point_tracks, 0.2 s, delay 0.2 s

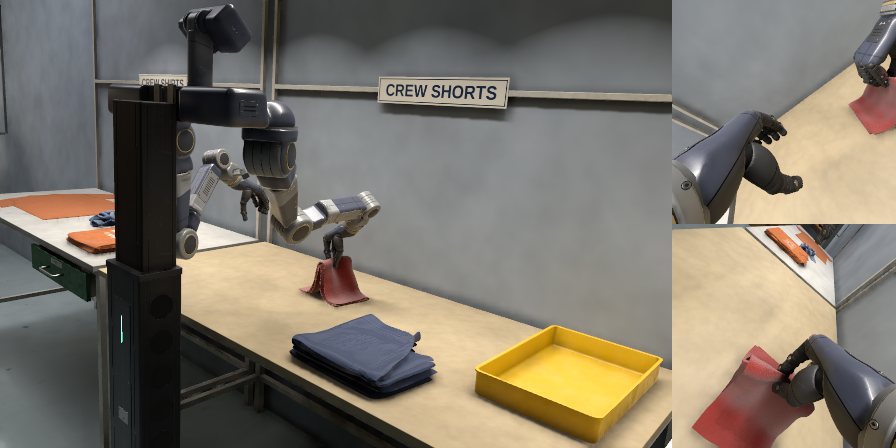R -13 125 1864, -8 98 18, -71 -18 68, 4, tips 16 32 125, 21 50 126, 8 51 126, -13 48 122, -28 49 109. L -273 -35 1925, 7 95 32, -69 27 -67, 68, tips 15 -5 125, 21 -88 125, 4 -88 125, -13 -88 121, -28 -88 109. Base. Camera 612, 6 -98 -20
0: (334.1, 225.2, 1.842)
1: (333.6, 262.0, 1.856)
2: (328.5, 260.3, 1.872)
3: (0.016, 0.032, 0.125)
4: (0.021, 0.050, 0.126)
5: (0.008, 0.051, 0.126)
6: (-0.013, 0.048, 0.122)
7: (-0.028, 0.049, 0.109)
10: (250.1, 178.3, 1.887)
11: (243.8, 216.2, 1.896)
12: (264.2, 209.4, 1.954)
13: (0.015, -0.005, 0.125)
14: (0.021, -0.088, 0.125)
15: (0.004, -0.088, 0.125)
16: (-0.013, -0.088, 0.121)
17: (-0.028, -0.088, 0.109)
base: (0.000, 0.000, 0.000)

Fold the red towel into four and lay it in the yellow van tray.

0: (334.5, 221.6, 1.840)
1: (333.6, 258.3, 1.854)
2: (329.3, 256.9, 1.868)
3: (0.020, 0.070, 0.107)
4: (0.019, 0.029, 0.115)
5: (0.005, 0.039, 0.119)
7: (-0.028, 0.050, 0.109)
10: (250.2, 178.3, 1.887)
11: (243.8, 216.2, 1.895)
12: (264.1, 209.4, 1.954)
17: (-0.027, -0.088, 0.109)
